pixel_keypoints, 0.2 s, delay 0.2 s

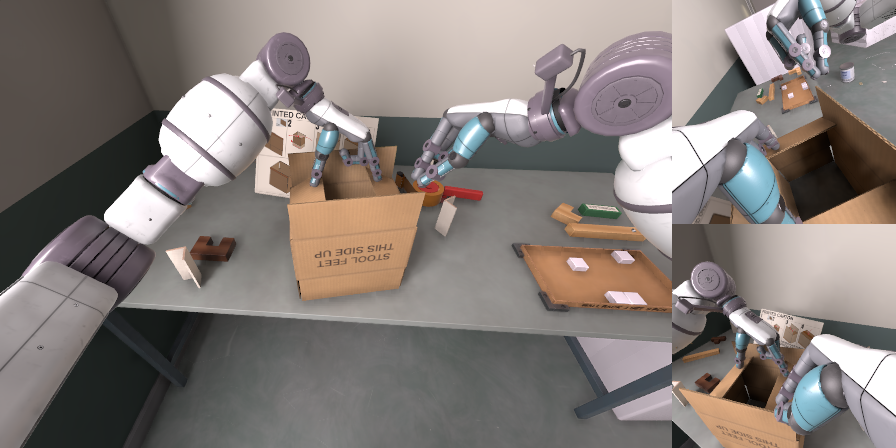R 153 -87 476, -56 66 50, -15 -68 72, 0, tips 21 48 152, 25 65 155, 8 54 84. L 25 -105 615, 2 82 57, -99 10 -11, 86, tips 21 14 152, 21 -130 153, 9 -54 93. Base. Head -7 43. Camera 1414, 0 -73 -68

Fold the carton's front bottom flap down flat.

R639342509t500503499i500498499m500500501 L510373542489452539530446537t500500501i500500500m500500499 B500500500
